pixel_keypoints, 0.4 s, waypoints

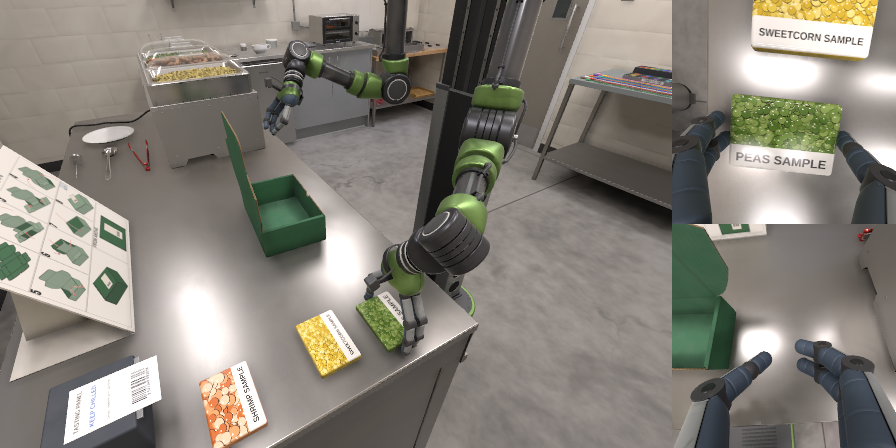R -203 -305 1022, -50 83 26, -49 -52 70, 25, tips 0 -22 145, 12 20 146, -12 21 147. L 101 181 625, -15 86 49, -49 -50 72, 115, tips 0 65 145, 12 -71 146, -12 -64 145. Base. Camera 537, -1 -80 -60

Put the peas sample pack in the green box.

R453304500439360497432352503t500501500i500500500m500501500 L566565501534608490570671512t500487502i500514502m500509503 B500500500
